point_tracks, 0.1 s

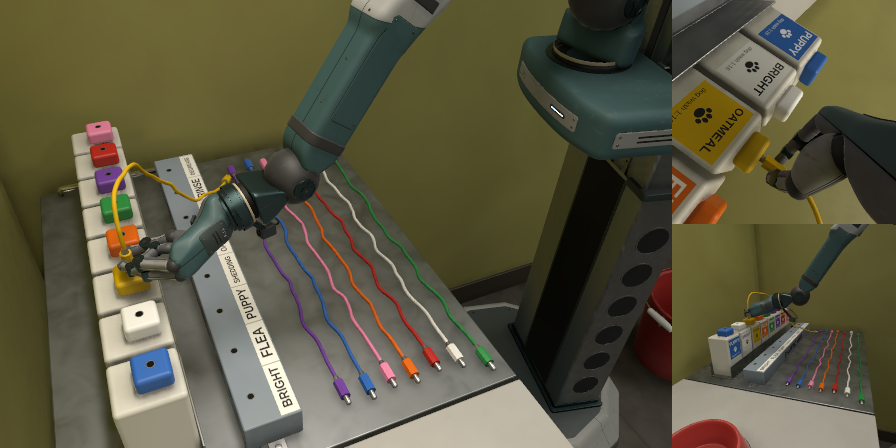R -268 45 769, -97 10 24, -11 68 -73, 2, tips 15 35 124, 16 59 126, 6 45 63. Base. Camera 726, 1 -77 -64
0: (214.6, 248.8, 0.741)
1: (133.7, 251.3, 0.778)
2: (127.6, 263.4, 0.761)
3: (0.015, 0.035, 0.124)
4: (0.016, 0.059, 0.126)
5: (0.006, 0.045, 0.063)
base: (0.000, 0.000, 0.000)

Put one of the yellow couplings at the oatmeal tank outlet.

0: (215.1, 253.5, 0.747)
1: (134.7, 256.9, 0.783)
2: (129.3, 267.9, 0.769)
3: (0.019, 0.057, 0.115)
4: (0.021, 0.034, 0.115)
